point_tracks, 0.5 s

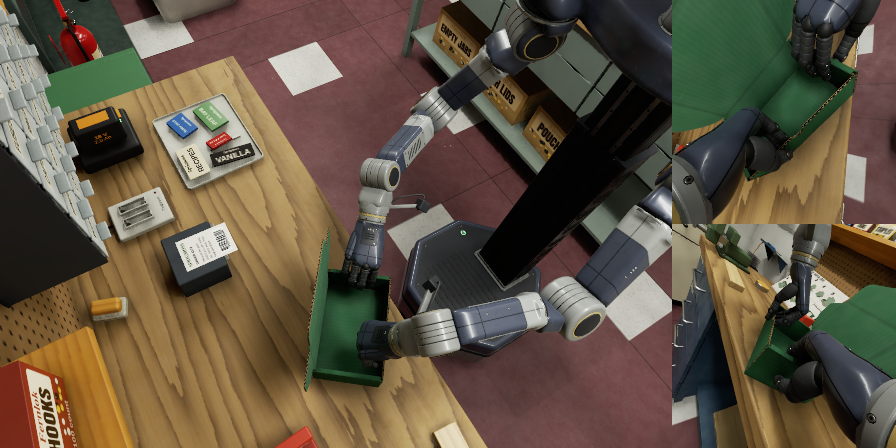R 67 126 1048, -11 76 64, -15 62 -77, 4, tips 16 36 123, 22 54 125, 4 56 125, -13 60 121, -28 63 110. L 97 253 973, 18 54 82, 93 18 -33, 0, tips 14 -41 124, 19 -55 126, 4 -53 125, -12 -47 121, -27 -51 109. Base. Camera 1899, 5 -47 -88
0: (374.3, 240.3, 0.971)
1: (365.8, 276.2, 1.057)
2: (364.7, 284.1, 1.039)
3: (0.016, 0.036, 0.123)
4: (0.022, 0.054, 0.125)
5: (0.004, 0.056, 0.125)
6: (-0.013, 0.060, 0.121)
7: (-0.028, 0.063, 0.110)
10: (375.3, 325.1, 0.874)
11: (386.7, 347.5, 0.970)
12: (377.4, 344.9, 0.976)
13: (0.014, -0.041, 0.124)
14: (0.019, -0.055, 0.126)
15: (0.004, -0.053, 0.125)
16: (-0.012, -0.047, 0.121)
17: (-0.027, -0.051, 0.109)
base: (0.000, 0.000, 0.000)

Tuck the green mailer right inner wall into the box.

0: (373.6, 254.5, 0.952)
1: (366.8, 278.5, 1.056)
2: (365.2, 286.3, 1.044)
3: (0.019, 0.060, 0.112)
4: (0.020, 0.041, 0.120)
5: (0.004, 0.048, 0.121)
6: (-0.013, 0.059, 0.120)
7: (-0.028, 0.058, 0.109)
10: (375.5, 325.3, 0.877)
11: (387.4, 347.3, 0.973)
12: (378.1, 344.8, 0.979)
13: (0.013, -0.067, 0.111)
14: (0.019, -0.037, 0.118)
15: (0.004, -0.051, 0.125)
16: (-0.011, -0.043, 0.118)
